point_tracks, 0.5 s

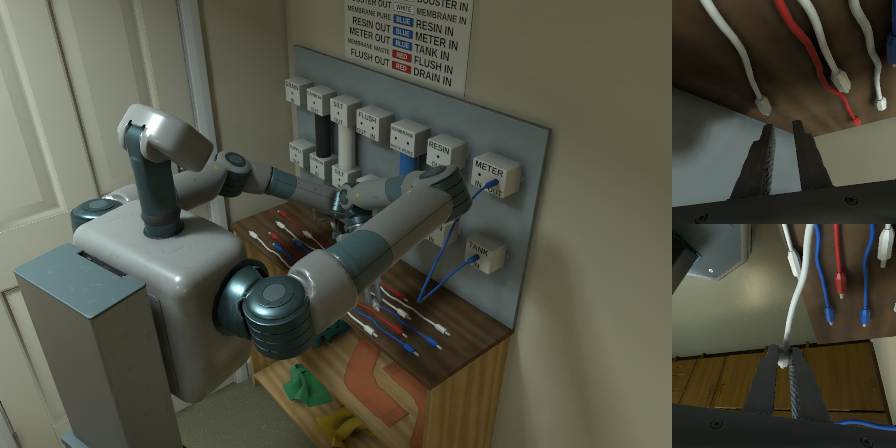R 93 182 1428, 16 98 -14, 98 -14 18, 14. L -29 -23 1939, -16 13 98, -98 13 -18, 22. Base. Camera 1042, -2 -85 -52
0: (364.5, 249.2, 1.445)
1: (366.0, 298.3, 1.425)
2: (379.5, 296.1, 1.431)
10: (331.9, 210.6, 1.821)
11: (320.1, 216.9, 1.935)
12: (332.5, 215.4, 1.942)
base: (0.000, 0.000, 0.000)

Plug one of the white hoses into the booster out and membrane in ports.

0: (364.6, 249.2, 1.445)
1: (368.9, 297.8, 1.427)
2: (376.7, 296.5, 1.430)
10: (338.4, 213.3, 1.840)
11: (326.8, 222.8, 1.952)
12: (338.9, 221.0, 1.960)
